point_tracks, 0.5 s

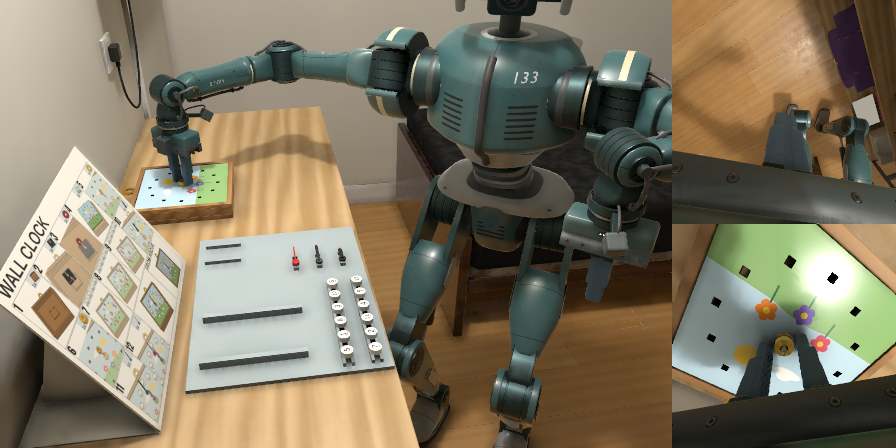R -355 -106 1417, 2 85 52, 82 28 -50, 27. L 367 95 868, 3 85 53, -83 -27 48, 0. Base. Camera 690, -3 -85 -52
0: (173.4, 128.7, 1.355)
1: (174.8, 174.6, 1.429)
2: (188.7, 179.6, 1.405)
10: (611.4, 217.5, 0.805)
11: (586.5, 287.5, 0.873)
12: (601.2, 292.1, 0.863)
base: (0.000, 0.000, 0.000)

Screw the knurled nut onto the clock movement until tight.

0: (173.2, 128.6, 1.355)
1: (171.3, 178.8, 1.411)
2: (191.8, 175.5, 1.422)
10: (611.5, 217.5, 0.805)
11: (586.6, 287.6, 0.873)
12: (601.2, 292.1, 0.863)
